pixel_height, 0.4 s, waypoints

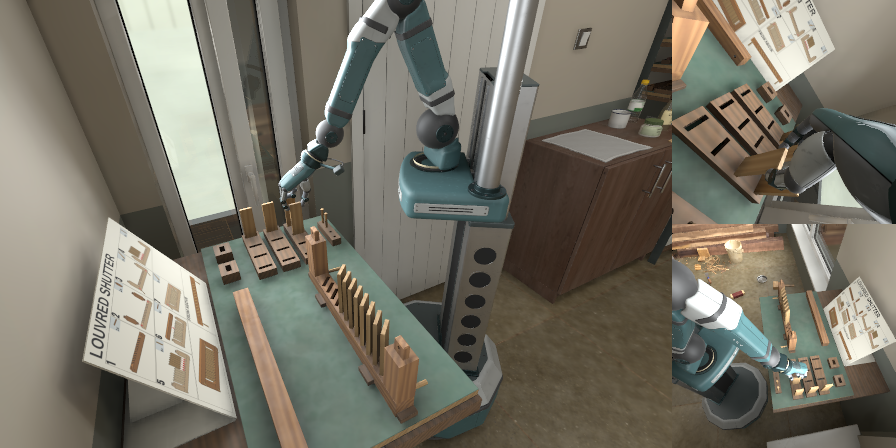R -149 506 919, -10 97 20, -91 0 -42, 19, tips 15 23 124, 15 69 125, 6 44 70. Base. Camera 649, -3 53 85, 100 5 0

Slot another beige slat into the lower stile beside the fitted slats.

R291190193500498500485t500509499i501491498m500500496 B500500500
